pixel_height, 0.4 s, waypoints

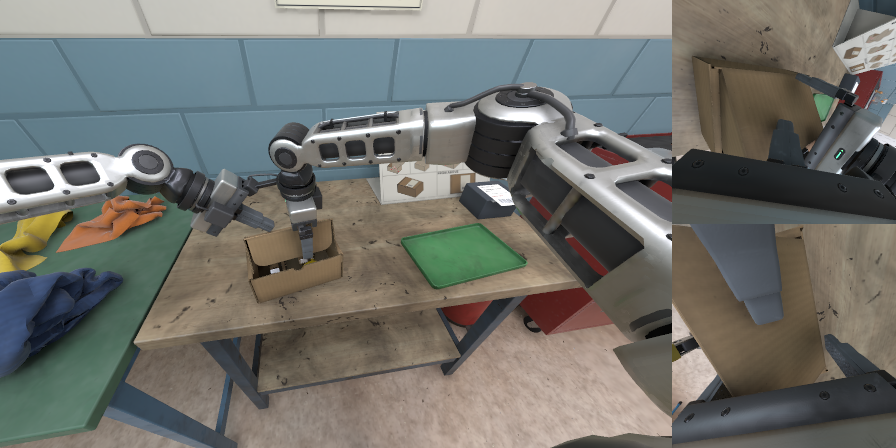R -77 339 381, -4 99 13, -30 -14 94, 108. L -142 294 357, 69 69 23, 66 -72 21, 0. Base. Head -13 39. Camera 446, 0 63 77, 100 0 0

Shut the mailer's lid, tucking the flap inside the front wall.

R302235112500500500499 L268234137499501500500 B500500500 E500500
